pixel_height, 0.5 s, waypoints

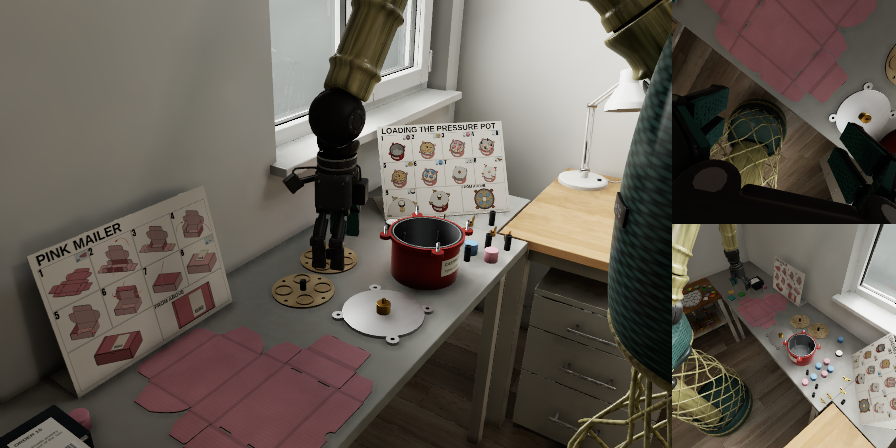R 1 476 878, 0 100 0, 23 0 97, 112. Base. Camera 810, 0 44 90, 100 0 0

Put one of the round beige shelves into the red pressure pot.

R336249334 B500500465
